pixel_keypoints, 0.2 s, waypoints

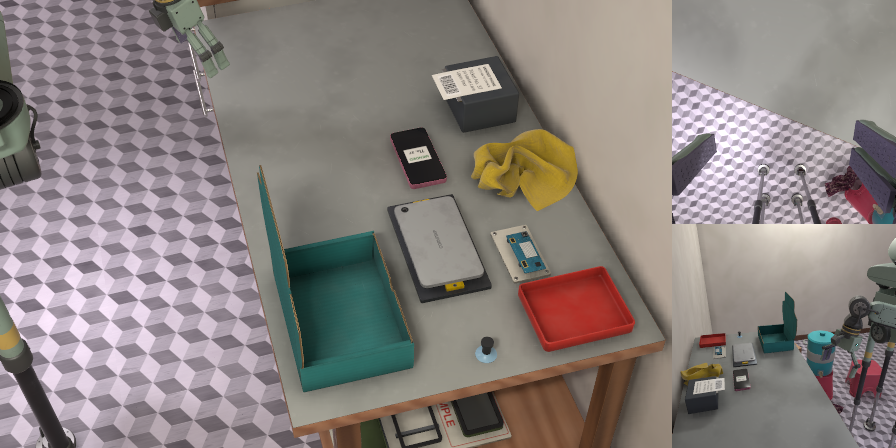R -250 -313 1861, 25 60 76, 58 54 -61, 120. Base. Camera 1303, -5 -68 -73

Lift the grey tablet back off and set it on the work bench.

R355192481368235483400290480
